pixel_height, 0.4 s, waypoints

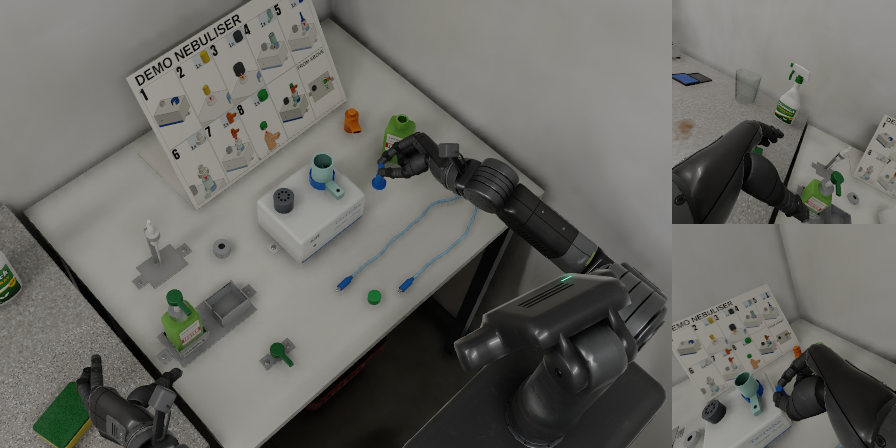R 141 1154 830, -81 59 2, 3 0 100, 0, tips 15 35 124, 16 57 125, 7 44 68, -10 40 60, -21 39 54. L -242 1090 409, 9 57 81, 99 0 -12, 96, tips 15 12 123, 21 -106 124, 4 -106 125, -13 -107 122, -28 -104 102. Base. Camera 1322, 4 85 52, 100 -5 0

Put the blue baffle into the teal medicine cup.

R338138217500478500499t501512496i502488496m500500496r500501497l500501498 L134368232500500500500 B500500500
